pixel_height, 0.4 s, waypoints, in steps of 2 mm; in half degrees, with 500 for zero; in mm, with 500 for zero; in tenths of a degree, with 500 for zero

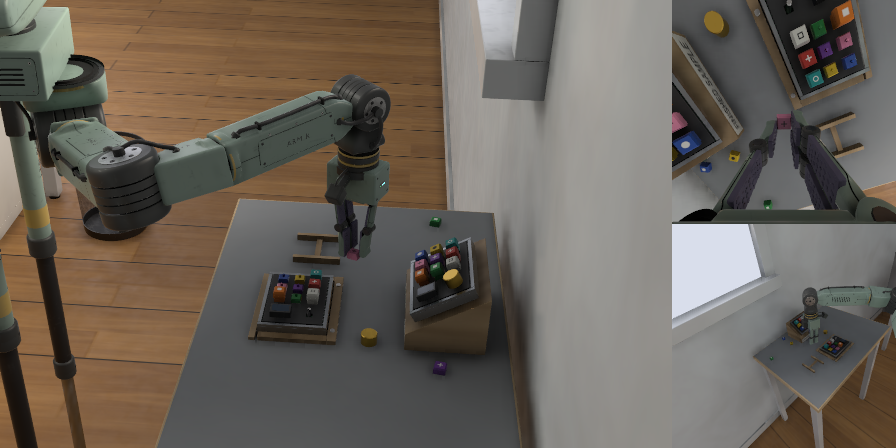R 48 816 1280, 1 100 1, -87 1 49, 17. Base. Camera 1694, 1 52 85, 100 -2 0

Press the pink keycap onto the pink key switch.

R307250441500468501492 B500500500
